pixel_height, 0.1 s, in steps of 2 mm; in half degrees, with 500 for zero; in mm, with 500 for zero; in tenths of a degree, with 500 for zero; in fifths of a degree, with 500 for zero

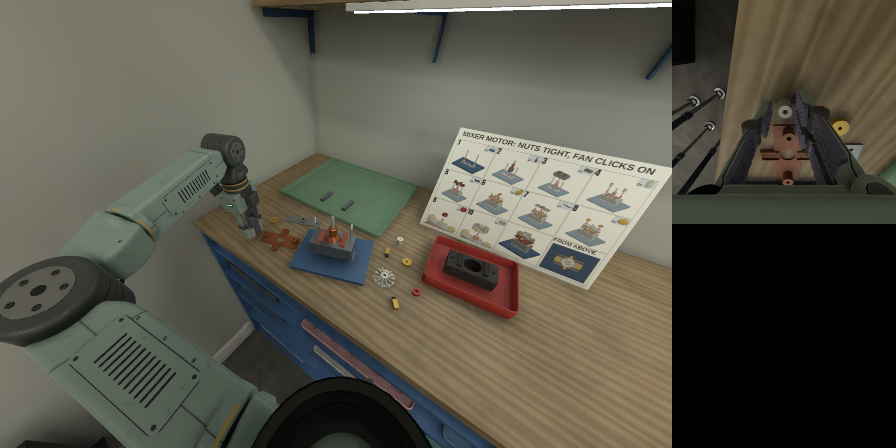R -254 460 488, 0 100 0, 29 0 96, 28. Base. Head 3 42. Camera 1349, 0 67 74, 100 0 0

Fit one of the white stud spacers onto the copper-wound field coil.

R250228445500500500479 B500500500
